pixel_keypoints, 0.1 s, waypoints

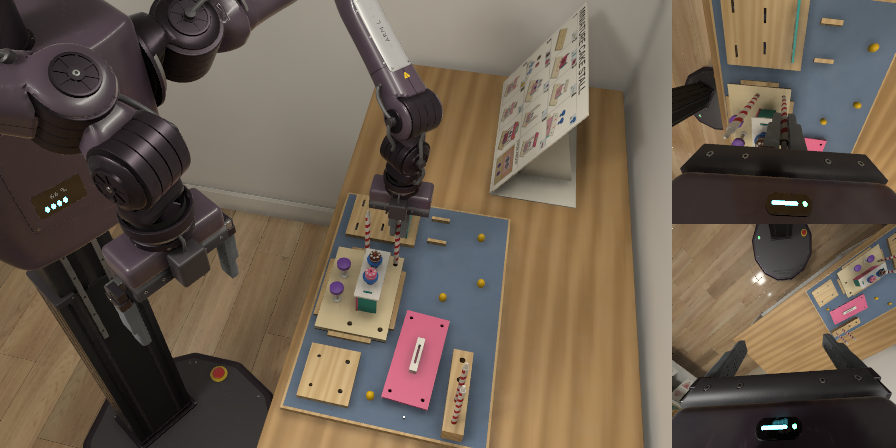R -164 81 716, 2 65 76, 70 -55 46, 110. L 121 10 1269, 2 65 76, 97 17 -17, 9. Base. Camera 1114, -2 -65 -76

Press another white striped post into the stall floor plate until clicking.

R327502500301663500396556500 L564447505565511505556509504 B500500500
